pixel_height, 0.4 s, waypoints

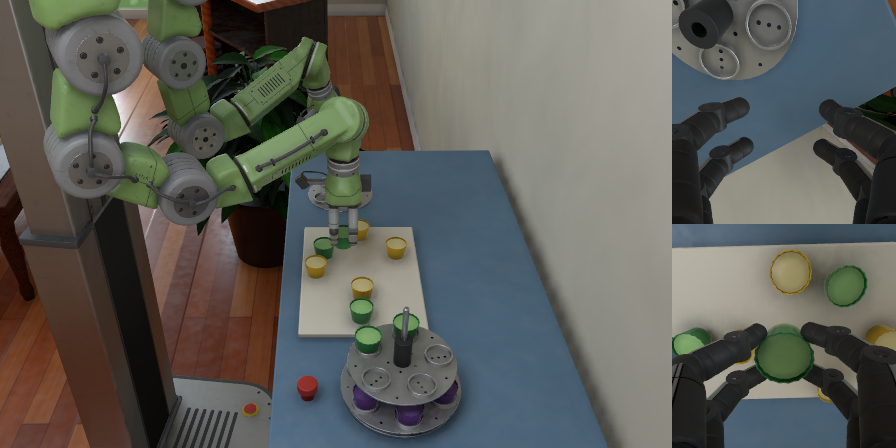R 15 795 1091, 1 100 1, 0 -1 100, 25, tips 18 -20 146, 18 21 146, -18 21 146, -18 -21 146. L 1 808 1517, 24 94 24, -71 0 70, 54, tips 19 35 147, 18 -35 147, -18 -34 147, -18 34 147. Base. Camera 919, 0 58 82, 100 0 0

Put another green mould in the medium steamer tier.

R355270147499491500485t500507497i500488496m500488496r500512496 L335137111500500500499t500500500i500500500m500500500r500500500 B500500500
